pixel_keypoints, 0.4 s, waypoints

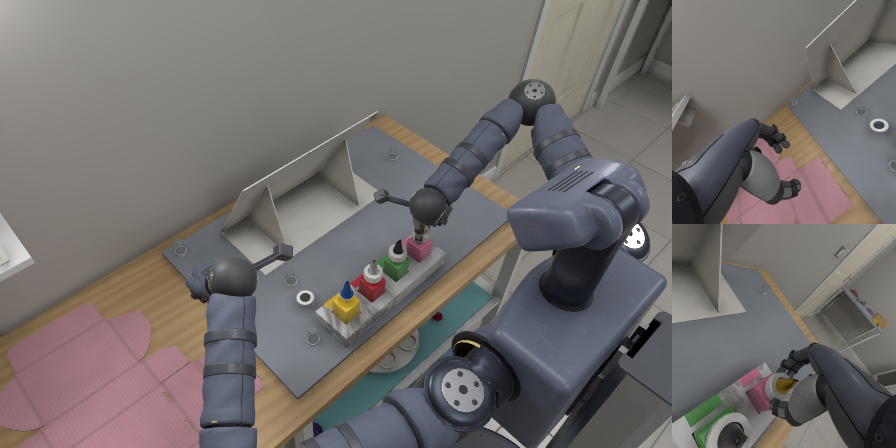R 204 18 1333, -1 67 74, 35 -69 63, 34, tips 15 22 124, 24 71 125, 6 71 125, -10 43 56, -22 42 51. L -206 144 1046, -1 67 74, 59 60 -53, 48, tips 15 -15 125, 24 -78 126, 6 -78 125, -10 -41 66, -21 -39 59. Base. Camera 1985, 1 -67 -74

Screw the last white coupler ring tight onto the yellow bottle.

R591457500586525497581495503t500494500i500505500m500505500r500500500l500500500 L380554499398631501382598498t500500500i500500500m500499500r500500500l500500500
